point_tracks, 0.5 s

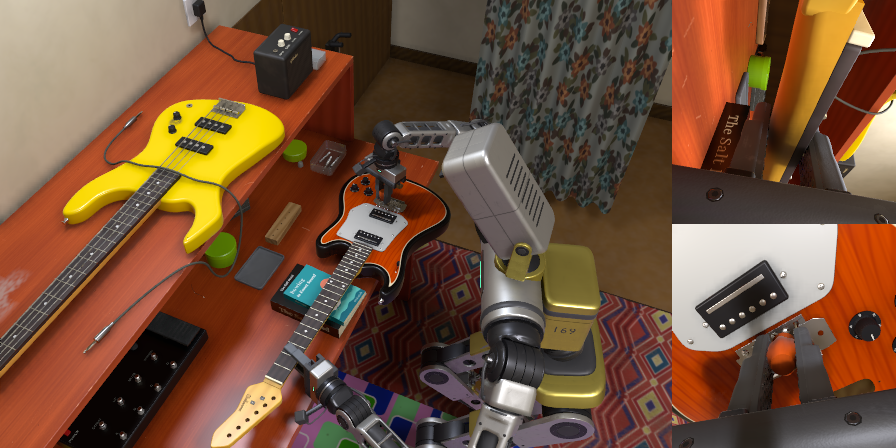R 132 -77 1809, 0 72 70, -70 -50 52, 18. L -104 294 1486, -68 -52 52, 1 -72 -70, 22. Base. Camera 1368, -3 -68 -73
0: (384.5, 161.5, 1.726)
1: (387.4, 198.6, 1.799)
2: (377.5, 192.2, 1.819)
10: (324.9, 385.8, 1.424)
11: (289.2, 346.4, 1.472)
12: (289.9, 357.1, 1.501)
base: (0.000, 0.000, 0.000)

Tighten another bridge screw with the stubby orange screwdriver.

0: (385.5, 160.5, 1.724)
1: (388.2, 193.2, 1.811)
2: (378.4, 195.9, 1.803)
10: (325.0, 386.8, 1.426)
11: (289.5, 350.4, 1.482)
12: (289.9, 355.4, 1.496)
